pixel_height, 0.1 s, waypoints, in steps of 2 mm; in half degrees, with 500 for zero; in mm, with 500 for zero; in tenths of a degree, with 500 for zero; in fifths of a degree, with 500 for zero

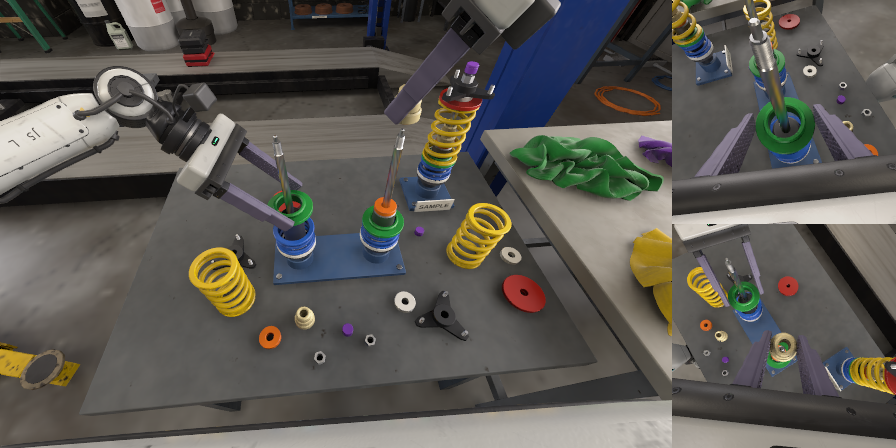R 91 183 345, -40 87 27, 56 0 83, 36. L -84 358 326, 71 71 -5, -7 0 -100, 83. Base. Head -3 52. Camera 1281, 0 79 61, 100 0 0

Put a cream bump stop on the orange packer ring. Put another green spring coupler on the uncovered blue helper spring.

R399126531500502500481 L290209452499500500491 B500500500 E498499
